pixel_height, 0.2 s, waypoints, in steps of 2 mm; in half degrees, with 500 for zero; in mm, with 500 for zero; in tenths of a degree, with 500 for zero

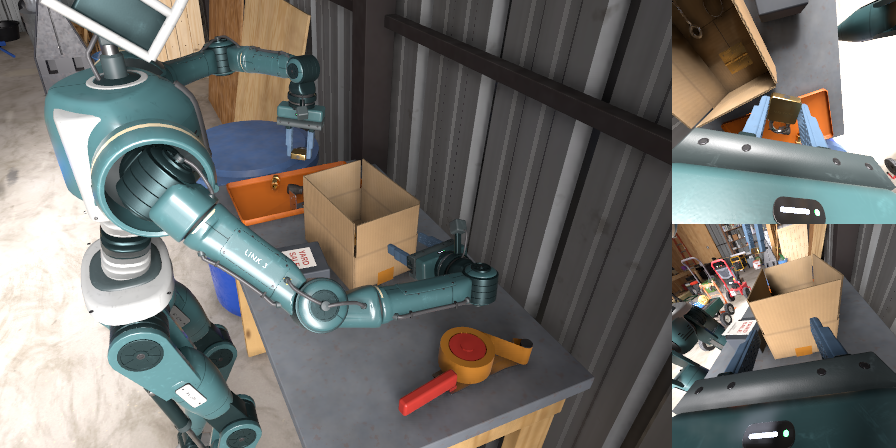R 148 638 859, -50 20 84, 86 1 51, 70. L -97 567 1158, -9 99 -5, -98 -8 16, 39. Base. Camera 1609, 0 56 83, 100 1 0

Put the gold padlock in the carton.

R407243486500500500500 L317154527501481502461 B500500500
